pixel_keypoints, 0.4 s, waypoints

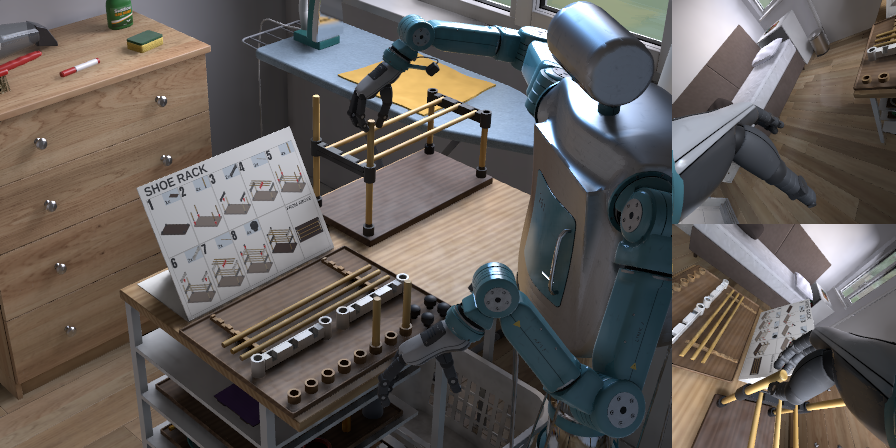R 78 -222 2384, -3 84 53, -91 19 -36, 21, tips 14 28 124, 24 63 125, 7 65 126. L 136 267 1727, 0 85 52, 98 -9 15, 96, tips 15 12 123, 21 -106 124, 4 -106 125. Base. Camera 1362, 0 -85 -52

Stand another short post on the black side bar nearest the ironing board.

R539260487546333489526340487t500496500i500507500m500505499 L586657500 B500500500
